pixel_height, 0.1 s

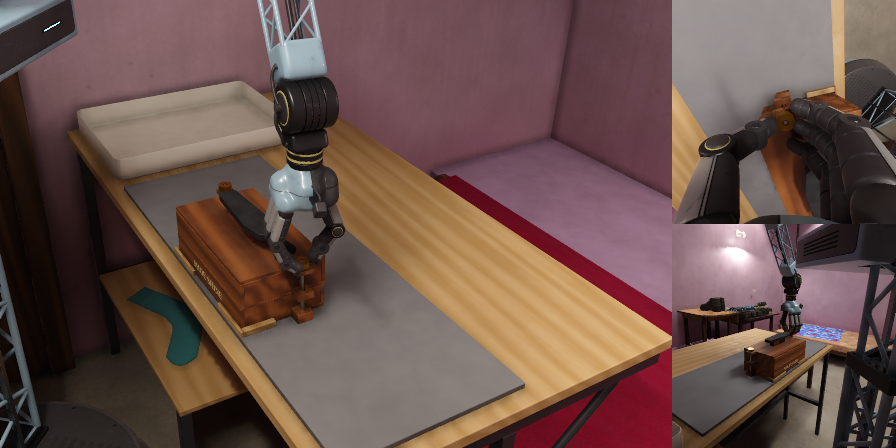R -46 740 1155, -2 100 0, -97 -2 -25, 20, tips 0 -21 175, 30 16 176, 0 23 178, -30 15 176. Camera 891, 1 51 86, 100 -2 0

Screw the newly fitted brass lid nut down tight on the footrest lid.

R301254149499521501485t500505499i500500500m500490497r500500500
